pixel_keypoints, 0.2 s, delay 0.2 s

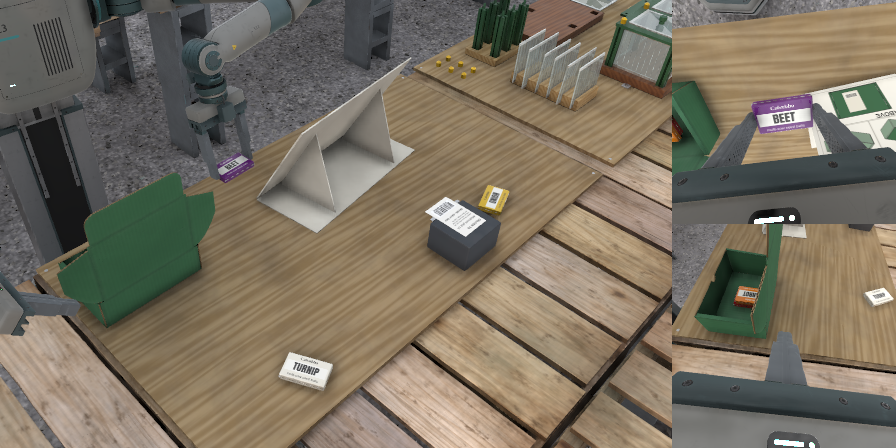R -475 149 1198, 48 18 86, 71 49 -50, 0. L -243 -140 1557, 14 81 57, 68 -50 55, 89. Base. Camera 1083, 2 -73 -68

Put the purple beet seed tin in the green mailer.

R175614500231617501238628499 L336381448368438448332468451 B500500500
